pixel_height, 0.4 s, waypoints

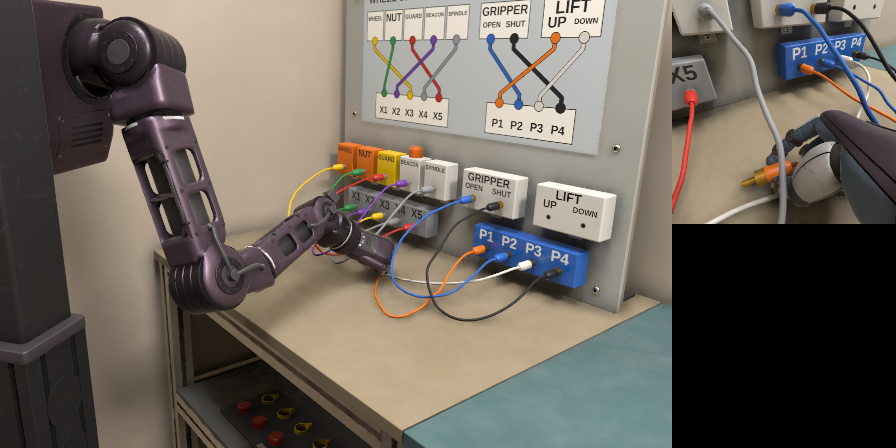R 91 394 1080, 15 74 66, 97 0 -22, 0, tips 9 31 103, 23 47 105, 6 38 53, -8 36 48, -18 35 43. Base. Camera 408, 0 28 96, 100 -1 0

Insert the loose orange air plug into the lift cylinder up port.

R379264013500500500514t504490501i490512500m500499509r500498507l501498506 B500500500
